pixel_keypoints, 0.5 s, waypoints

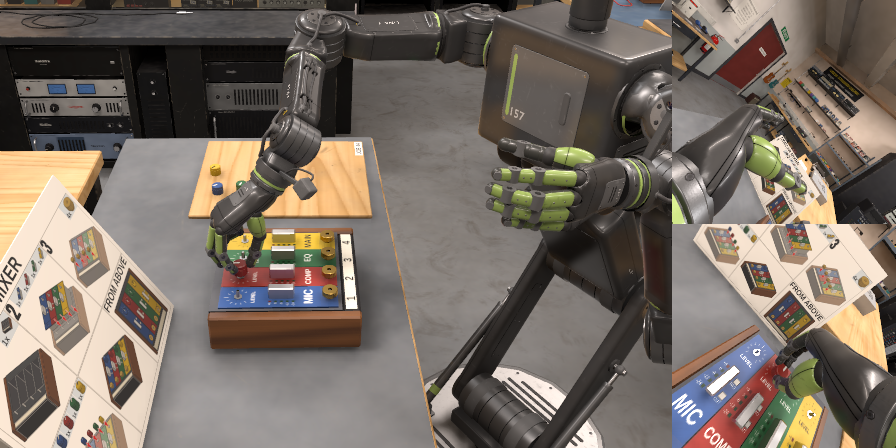R -156 63 1123, -1 84 55, -93 19 -30, 16, tips 15 32 124, 23 61 125, 6 64 125, -10 43 56, -22 42 51. L 189 -69 766, -95 -25 18, 28 -41 87, 96, tips 15 12 123, 21 -106 124, 4 -106 125, -13 -107 122, -28 -104 102. Base. Camera 782, 2 -83 -55

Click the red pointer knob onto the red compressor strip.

R400466504411557502399561506t501511497i499496499m500493497r500500500l501499501 L776445500670382500663434500 B500500500
